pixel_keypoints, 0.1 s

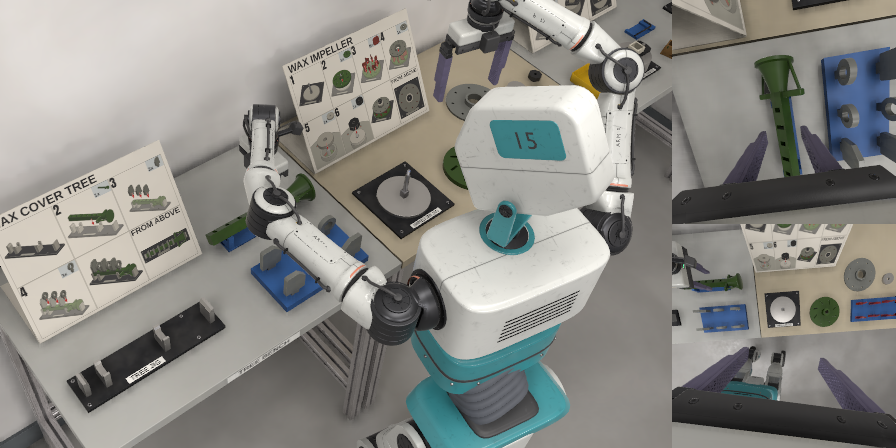R 276 -292 1791, -7 64 77, 89 -31 34, 128. L -176 -64 2043, -7 64 77, 63 62 -46, 61. Base. Camera 1631, 7 -64 -77

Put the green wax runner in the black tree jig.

L427409502437476501417446501 B500500500
